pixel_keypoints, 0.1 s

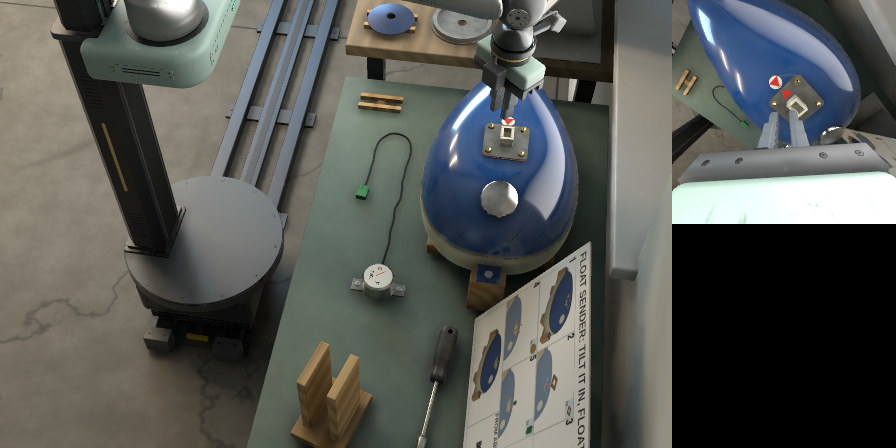R 278 -196 1545, 2 60 80, 62 62 -48, 14. Camera 1399, -4 -60 -80

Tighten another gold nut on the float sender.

R669244506651319503670328507
